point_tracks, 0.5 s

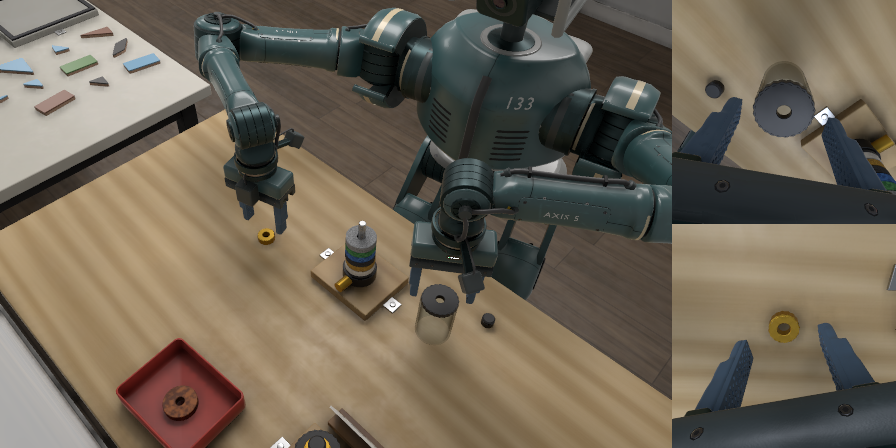R -127 -9 1040, 0 67 74, 87 36 -34, 59. L 158 98 869, -1 67 74, -99 -12 10, 72. Base. Camera 1639, 1 -67 -74
0: (256.8, 167.8, 0.951)
1: (245.5, 210.1, 1.053)
2: (282.3, 226.1, 1.027)
10: (454.6, 236.4, 0.780)
11: (410.6, 285.1, 0.873)
12: (472.8, 293.4, 0.864)
base: (0.000, 0.000, 0.000)

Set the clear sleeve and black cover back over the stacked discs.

0: (256.8, 167.8, 0.951)
1: (245.5, 210.0, 1.053)
2: (282.3, 226.1, 1.027)
10: (449.8, 257.0, 0.812)
11: (407.8, 301.8, 0.906)
12: (467.8, 310.0, 0.897)
